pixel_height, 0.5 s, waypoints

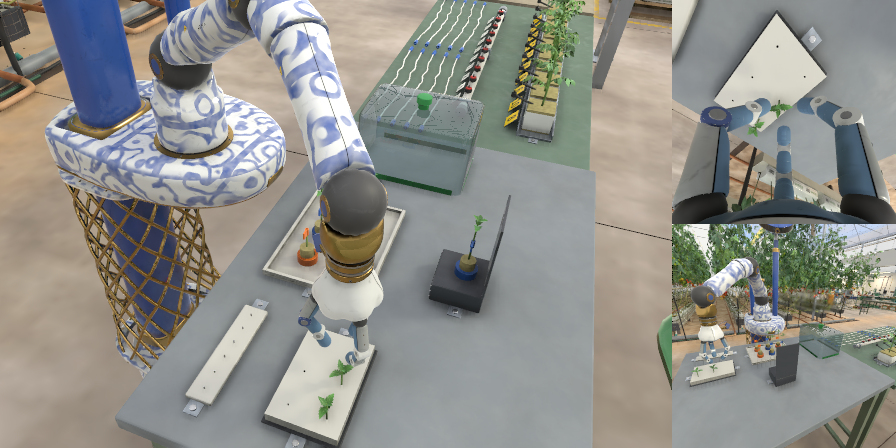R 27 620 475, -1 100 1, 99 1 -11, 36, tips 0 -26 146, 23 13 147, -22 13 147. Base. Camera 719, 2 65 76, 100 -3 0

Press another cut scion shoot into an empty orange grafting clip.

R342357086499489500501t500500500i500500500m500500500 B500500500
